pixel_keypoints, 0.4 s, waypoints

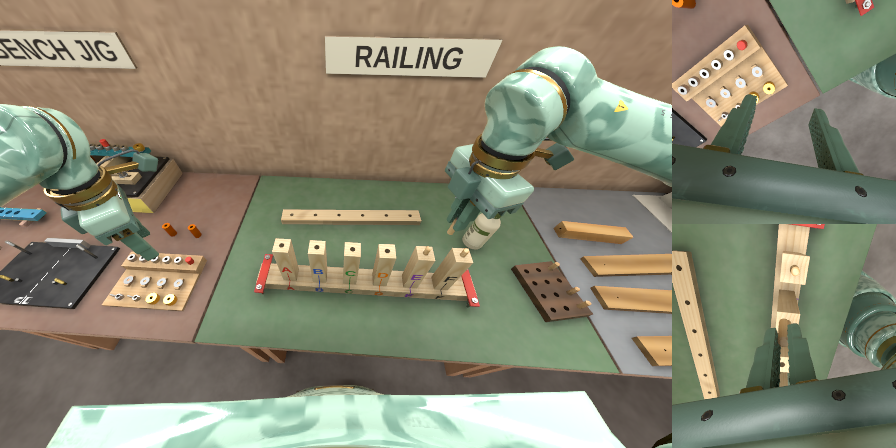R 219 -7 418, 1 62 78, 27 75 -60, 10. L -359 34 437, -1 63 78, 64 60 -48, 53. Base. Head -1 52. Camera 1418, 0 -62 -78

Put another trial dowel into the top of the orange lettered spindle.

R573440578555504553560516568 L258457500314547497305507503 B500500500
